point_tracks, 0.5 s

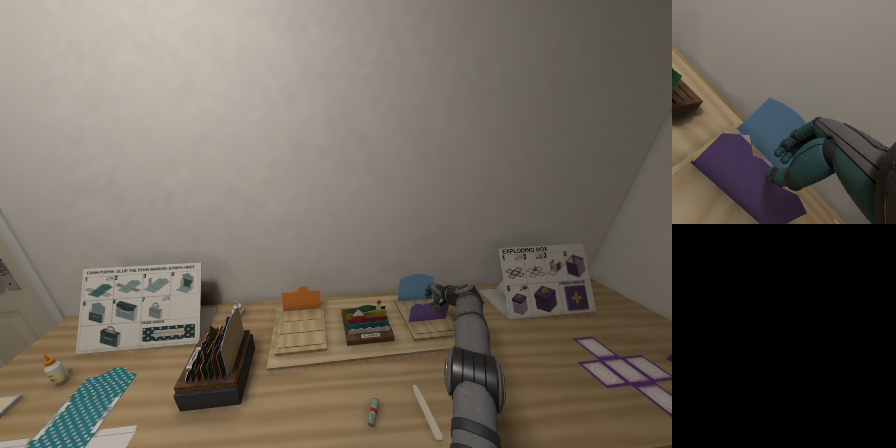R 369 299 878, -4 76 64, -11 -64 76, 16, tips 13 25 105, 17 53 105, 4 53 105. Base. Camera 743, 0 -92 -38
0: (439.6, 281.0, 0.801)
1: (431.2, 303.5, 0.864)
2: (427.2, 295.2, 0.891)
3: (0.013, 0.025, 0.105)
4: (0.017, 0.053, 0.105)
5: (0.004, 0.053, 0.105)
base: (0.000, 0.000, 0.000)

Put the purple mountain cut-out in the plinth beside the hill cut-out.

0: (438.6, 286.1, 0.809)
1: (429.4, 306.1, 0.879)
2: (427.3, 301.5, 0.894)
3: (0.013, 0.033, 0.105)
4: (0.017, 0.043, 0.106)
5: (0.004, 0.044, 0.105)
